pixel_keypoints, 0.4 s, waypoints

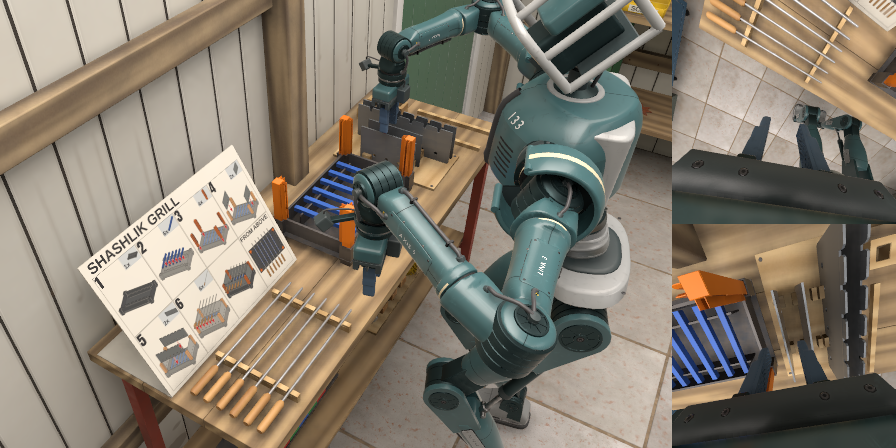R 132 -254 1637, -1 74 67, 51 -57 64, 38. L 62 96 1123, -1 75 67, 26 -64 72, 37. Base. Camera 1041, 0 -75 -67

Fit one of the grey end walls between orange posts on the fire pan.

R554296508548364512554353504 L538504500 B500500500
